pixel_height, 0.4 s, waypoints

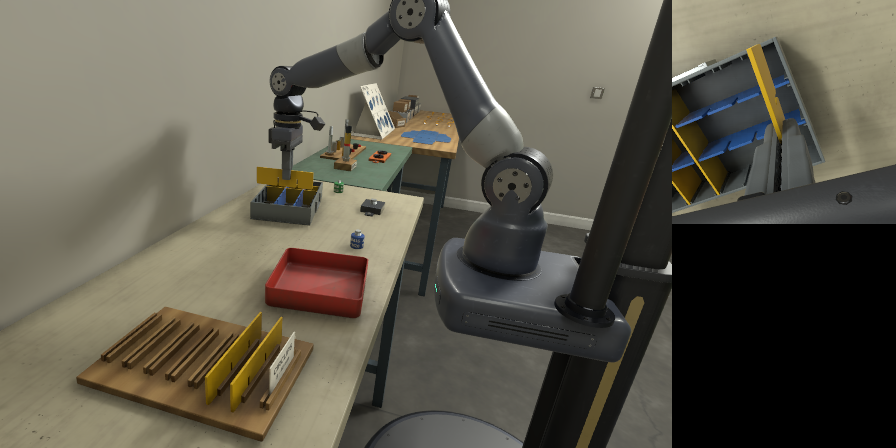R -101 295 1067, 2 100 -1, -19 0 -98, 2. Base. Camera 421, 3 37 93, 100 -8 0

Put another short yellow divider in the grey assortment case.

R291175100502488503498
